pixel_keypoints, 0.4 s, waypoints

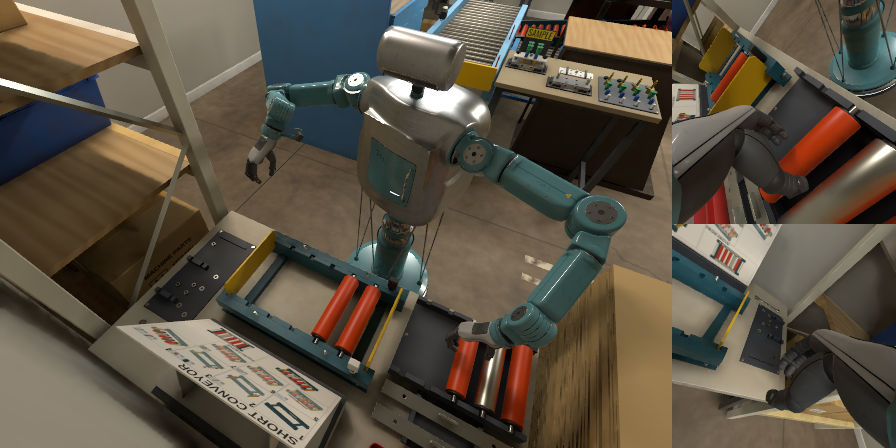R -237 -159 1065, -1 64 76, -77 49 -42, 34, tips 15 23 124, 21 71 125, 4 72 125. L 357 333 846, 16 78 60, 85 20 -48, 64, tips 15 -7 124, 21 -86 126, 4 -86 125. Base. Camera 941, 1 -65 -76

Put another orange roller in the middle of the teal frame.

R422383500436421502420434498t500499500m500500500 L637647507651697503615678508t500500500i500501500m500501500 B500500500
